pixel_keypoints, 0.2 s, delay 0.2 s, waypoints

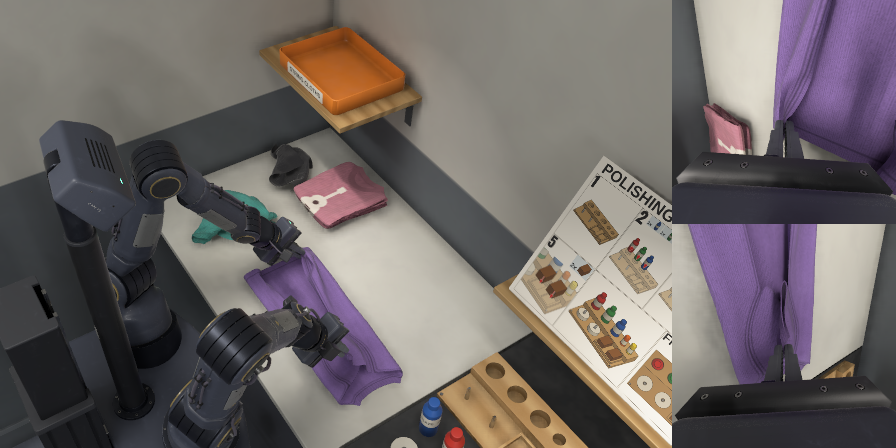R 11 276 1602, 45 36 81, 70 -71 -7, 3. L -94 71 1840, 50 31 81, -67 73 13, 2. Base. Camera 1404, 3 -70 -72

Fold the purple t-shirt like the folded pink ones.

R478671504501693504507685504 L435522501459547501465538501 B500500500
